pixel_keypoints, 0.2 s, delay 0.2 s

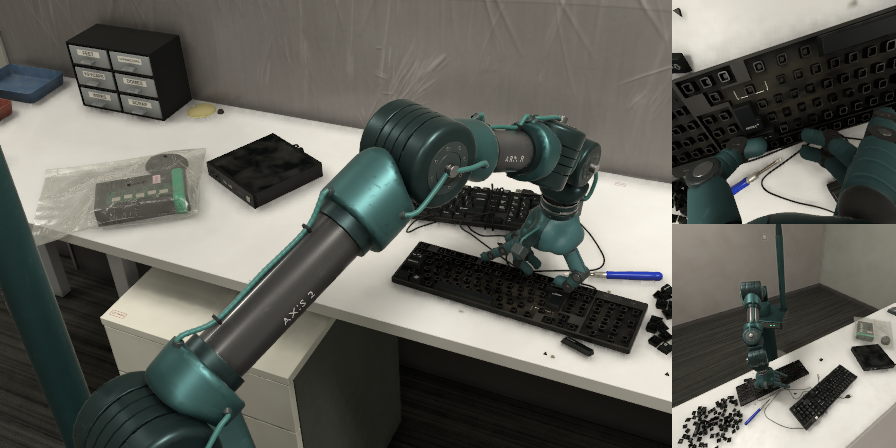R 355 90 1397, 2 77 63, -70 -44 56, 36, tips 0 -29 128, 35 100 131, 12 26 131, -12 25 130, -35 100 131. Camera 942, -8 -81 -58

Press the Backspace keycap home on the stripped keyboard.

R716507508718598508693577506t500500500i500502498m500500500r500500500l500502498
